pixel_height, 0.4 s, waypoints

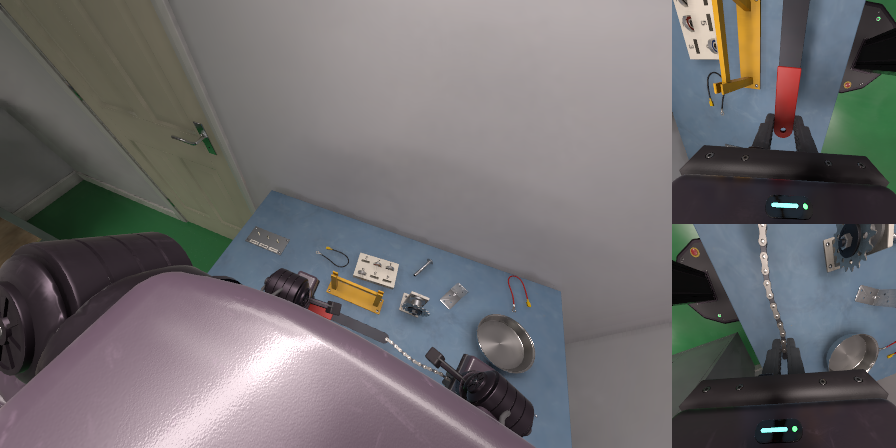R 257 662 22, 7 98 17, 58 -18 80, 8. L -75 658 194, 7 98 17, -39 19 -90, 27. Base. Camera 794, 0 83 56, 100 0 0

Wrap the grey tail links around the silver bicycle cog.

R455356155514473487492 L307297149516500493473 B500500500
